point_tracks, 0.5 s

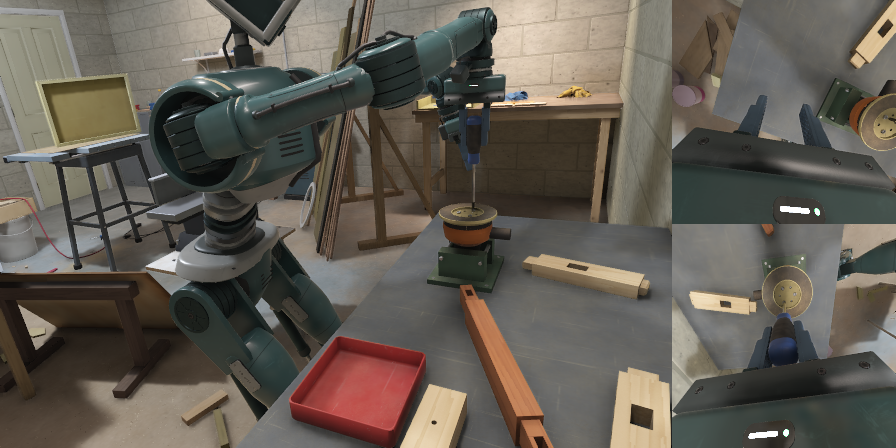R 279 -171 888, 10 93 35, -93 -4 37, 28. L 339 -155 1107, 39 89 23, -31 36 -88, 46. Base. Camera 1227, -10 -93 -34
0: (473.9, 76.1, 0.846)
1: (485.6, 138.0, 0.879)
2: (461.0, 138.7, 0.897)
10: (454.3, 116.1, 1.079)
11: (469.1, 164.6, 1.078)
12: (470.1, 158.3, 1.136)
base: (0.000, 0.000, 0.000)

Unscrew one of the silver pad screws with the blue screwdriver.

0: (473.0, 76.4, 0.847)
1: (474.3, 139.4, 0.879)
2: (470.8, 137.8, 0.898)
10: (454.2, 116.2, 1.079)
11: (469.1, 164.7, 1.078)
12: (470.1, 158.3, 1.136)
